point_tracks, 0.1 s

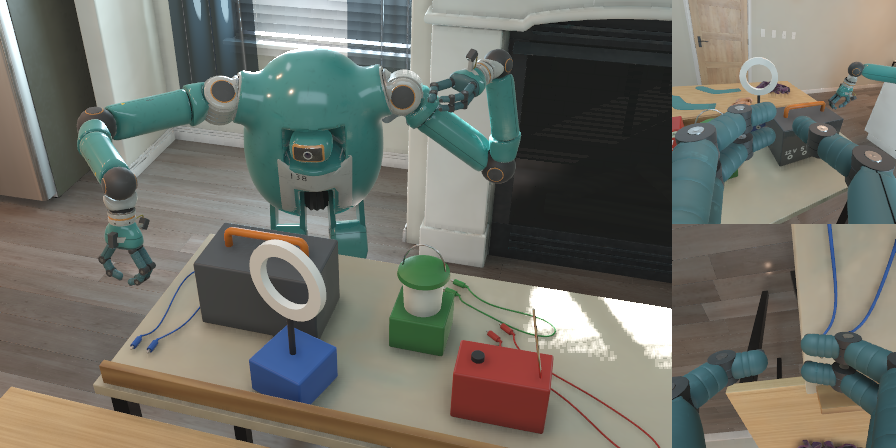R -470 129 1795, -3 92 39, 92 17 -34, 24, tips 0 -21 129, 12 20 130, -12 20 130. L 238 -285 1842, -69 47 -55, -72 -41 56, 13, tips 0 16 145, 12 -14 146, -12 -14 146. Base. Camera 2019, -3 -83 -56
0: (122.4, 231.4, 1.748)
1: (118.2, 278.4, 1.802)
2: (134.4, 282.2, 1.787)
3: (0.000, -0.021, 0.129)
4: (0.012, 0.020, 0.130)
5: (-0.012, 0.020, 0.130)
10: (469.1, 80.0, 1.907)
11: (432.3, 97.2, 1.851)
12: (443.6, 101.7, 1.832)
13: (0.000, 0.016, 0.145)
14: (0.012, -0.014, 0.146)
15: (-0.012, -0.014, 0.146)
base: (0.000, 0.000, 0.000)

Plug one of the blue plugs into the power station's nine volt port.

0: (119.9, 237.4, 1.736)
1: (117.7, 284.4, 1.791)
2: (134.1, 287.8, 1.776)
10: (469.0, 80.0, 1.907)
11: (432.2, 97.2, 1.851)
12: (443.6, 101.8, 1.832)
13: (0.000, 0.016, 0.146)
14: (0.012, -0.015, 0.146)
15: (-0.012, -0.015, 0.146)
